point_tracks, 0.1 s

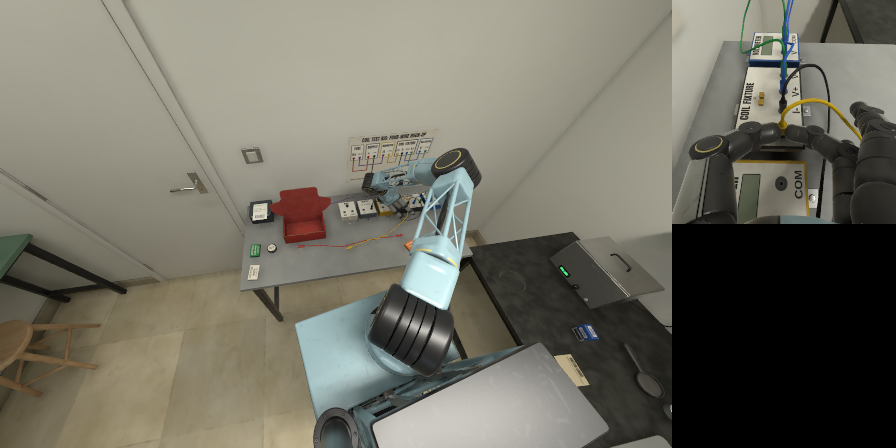R 380 -124 1290, 74 29 60, 14 81 -57, 3, tips 0 -16 159, 30 95 176, 0 11 161, -30 95 177. Camera 1027, 0 -60 -80
0: (388.6, 193.7, 1.218)
1: (400.4, 199.9, 1.297)
2: (401.6, 203.0, 1.284)
3: (0.000, -0.016, 0.159)
4: (0.030, 0.095, 0.176)
5: (0.000, 0.011, 0.161)
6: (-0.030, 0.095, 0.177)

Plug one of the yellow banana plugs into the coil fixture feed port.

0: (388.4, 194.6, 1.223)
1: (400.2, 201.0, 1.301)
2: (401.3, 203.6, 1.290)
3: (0.000, 0.002, 0.147)
5: (0.000, -0.017, 0.142)
